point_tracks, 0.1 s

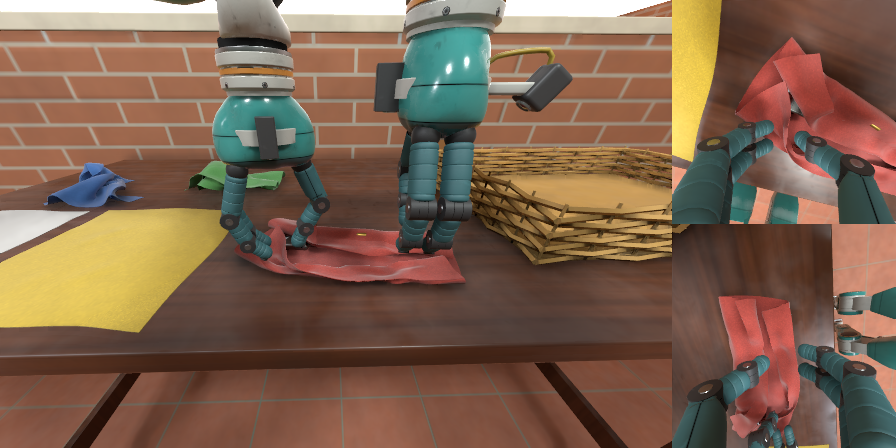R 76 1 223, 0 87 49, -7 48 -87, 30, tips 0 -24 145, 12 23 147, -12 23 147. L -65 17 265, 0 88 48, 96 -14 25, 22, tips 0 20 146, 12 -19 147, -12 -19 147. Base. Head 0 29. Camera 178, 0 -88 -48
0: (437.7, 82.1, 0.165)
1: (406.3, 212.9, 0.245)
2: (417.8, 237.8, 0.201)
3: (0.000, -0.024, 0.145)
4: (0.012, 0.023, 0.147)
5: (-0.012, 0.023, 0.147)
10: (264.5, 127.8, 0.206)
11: (297.9, 234.9, 0.270)
12: (261.4, 240.5, 0.259)
13: (0.000, 0.020, 0.146)
14: (0.012, -0.019, 0.147)
15: (-0.012, -0.019, 0.147)
base: (0.000, 0.000, 0.000)
head: (0.001, 0.500)

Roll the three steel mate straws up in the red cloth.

0: (437.7, 82.0, 0.165)
1: (406.3, 212.9, 0.245)
2: (417.7, 237.7, 0.201)
5: (-0.012, 0.023, 0.146)
10: (266.2, 139.1, 0.212)
11: (298.4, 241.7, 0.275)
12: (262.9, 247.2, 0.265)
13: (0.000, 0.019, 0.145)
